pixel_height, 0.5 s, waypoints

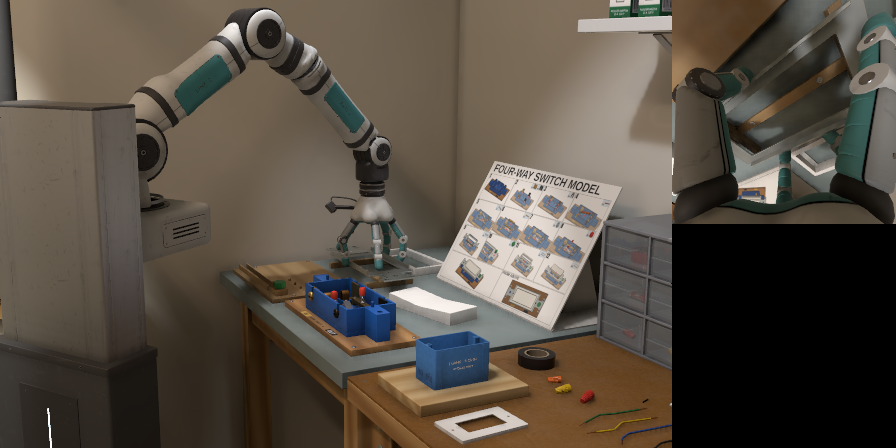R 81 489 1973, 0 100 0, 92 0 40, 111, tips 0 -66 147, 106 -34 135, 34 52 147, -35 52 147, -106 -34 135. Base. Camera 521, 0 20 98, 100 1 0

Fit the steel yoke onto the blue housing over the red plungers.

R367242087500500500485t500533494i490504507m489474496r511476497l513504508 B500500500
